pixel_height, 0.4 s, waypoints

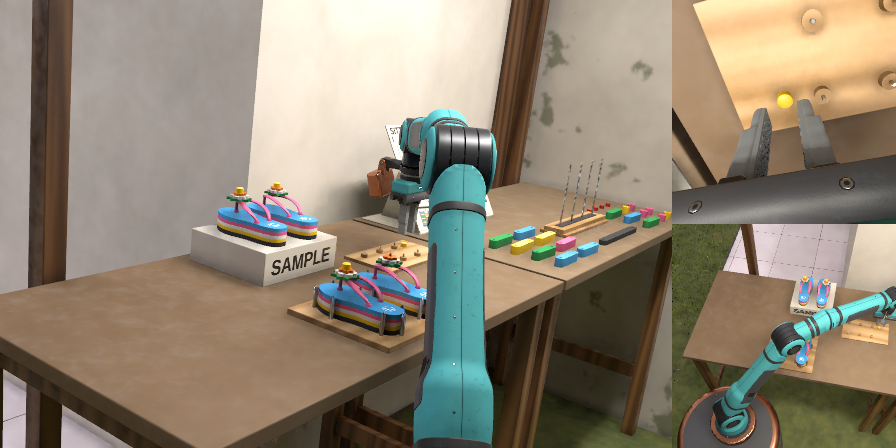R 222 471 1892, 0 100 0, -61 0 -79, 24. Camera 526, 3 25 97, 99 -11 0

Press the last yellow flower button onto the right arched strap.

R404235034
